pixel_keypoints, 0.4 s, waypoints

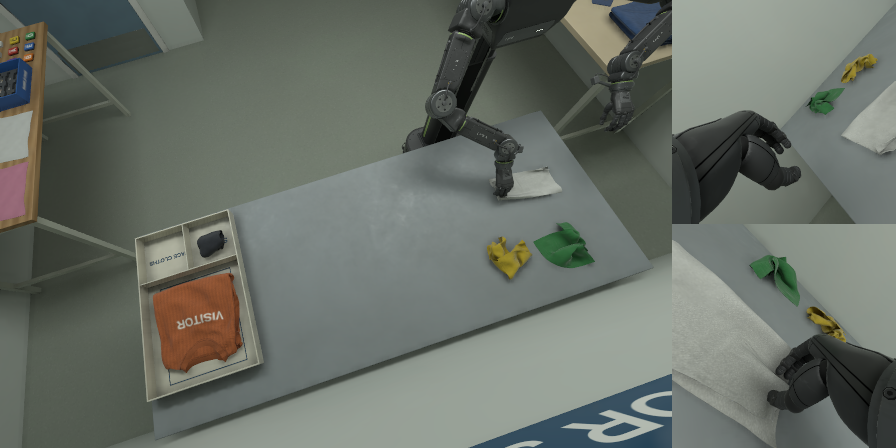R 683 -147 1260, 7 37 93, 24 90 -37, 23, tips 12 20 104, 18 54 106, 3 57 105, -11 55 102, -23 58 92. L 996 -364 1116, 7 62 78, -3 -78 63, 26, tips 13 -20 104, 18 -59 105, 3 -59 105, -10 -59 102, -23 -61 92. Base. Camera 1187, -7 -35 -93

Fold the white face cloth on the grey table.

R675424501660441499663450503t500506500i500490500m500492500r500491500l500491500 L788306500762345503771358497t500500500i500500500r500500500l500500500
